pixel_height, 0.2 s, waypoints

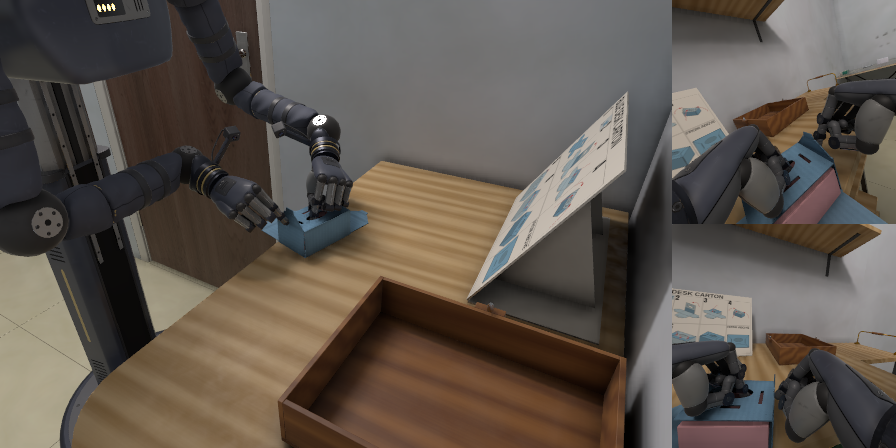R -100 413 714, 73 68 -6, 36 -46 -81, 0, tips 21 44 80, 18 45 123, 7 44 74, -10 40 66, -22 39 60. L -43 429 746, -20 83 -52, -36 44 83, 0, tips 22 -44 80, 18 -47 124, 6 -43 74, -10 -40 66, -22 -39 60. Base. Camera 478, 0 51 86, 100 0 0

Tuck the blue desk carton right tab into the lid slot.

R282218070500498500500t500499500i500497499r500500500l500500500 L313220047500500500500t500500500i500498501m500500500r500500500l500500500 B500500500
